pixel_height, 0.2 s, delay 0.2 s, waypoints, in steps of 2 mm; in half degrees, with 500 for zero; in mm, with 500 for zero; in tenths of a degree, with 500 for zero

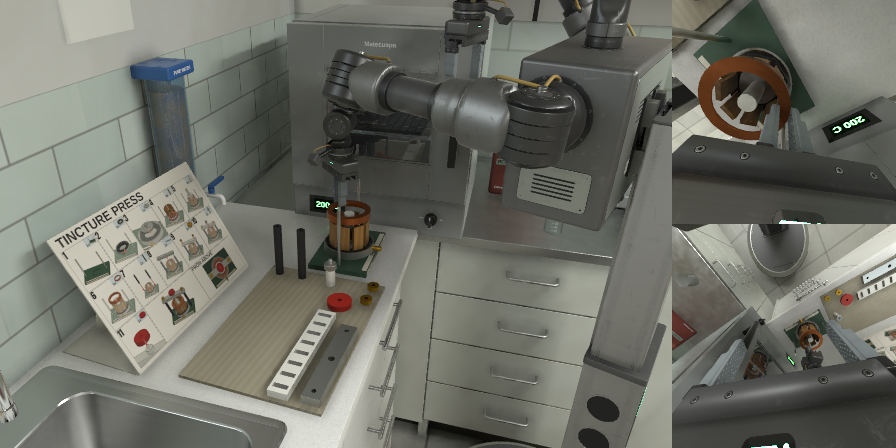R 270 264 1188, 0 100 0, -60 0 -80, 110. L 10 606 1310, 0 100 0, -46 0 89, 13. Base. Camera 1650, 0 46 89, 100 0 0

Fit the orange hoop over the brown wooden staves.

R462077693500500500500 L339204515500500500487 B500500501
